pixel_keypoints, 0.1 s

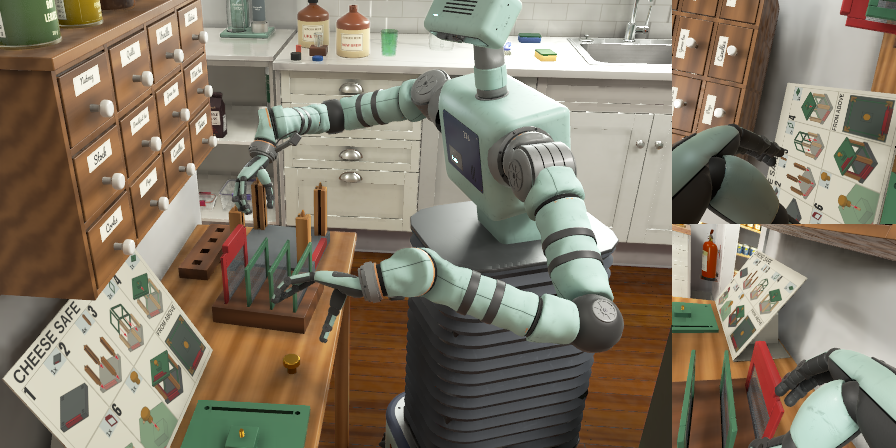R -171 -39 1510, 25 97 4, -80 23 -56, 42, tips 13 12 105, 18 67 105, 4 66 105. L -57 152 1117, -63 77 4, 76 63 -14, 81, tips 13 10 103, 18 -89 104, 3 -90 105. Base. Camera 1583, 0 -89 -45

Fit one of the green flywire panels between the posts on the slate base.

R420396490443473487414480492t500500500i500500500 L511553500t500500500i500500500m500500500 B500500500
